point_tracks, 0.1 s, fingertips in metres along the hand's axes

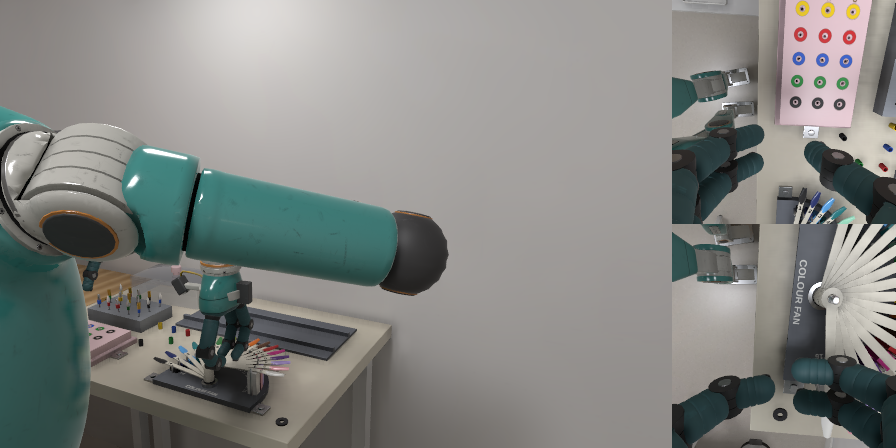R -169 211 812, -1 98 22, 28 -21 94, 11, tips 0 -15 130, 12 13 131, -12 13 131. L -453 110 928, -2 97 24, 42 -21 88, 29, tips 0 24 146, 12 -22 147, -12 -22 147. Base. Camera 474, 1 -97 -23
0: (221.0, 286.7, 0.786)
1: (219.2, 366.2, 0.797)
2: (228.8, 357.1, 0.826)
3 thumb: (0.000, -0.015, 0.130)
4 index: (0.012, 0.013, 0.131)
5 middle: (-0.012, 0.013, 0.131)
10: (67.6, 219.2, 0.899)
11: (86.4, 281.7, 0.950)
12: (62.5, 290.7, 0.907)
13 thumb: (0.000, 0.024, 0.146)
14 index: (0.012, -0.022, 0.147)
15 middle: (-0.012, -0.022, 0.147)
base: (0.000, 0.000, 0.000)

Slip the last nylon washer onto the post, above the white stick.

0: (222.2, 286.6, 0.789)
1: (220.2, 365.9, 0.800)
2: (229.8, 356.9, 0.829)
3 thumb: (0.000, -0.014, 0.130)
4 index: (0.012, 0.012, 0.131)
5 middle: (-0.012, 0.014, 0.131)
10: (69.4, 219.6, 0.903)
11: (87.8, 282.0, 0.953)
12: (64.0, 290.8, 0.910)
13 thumb: (0.000, 0.024, 0.145)
base: (0.002, 0.000, 0.000)
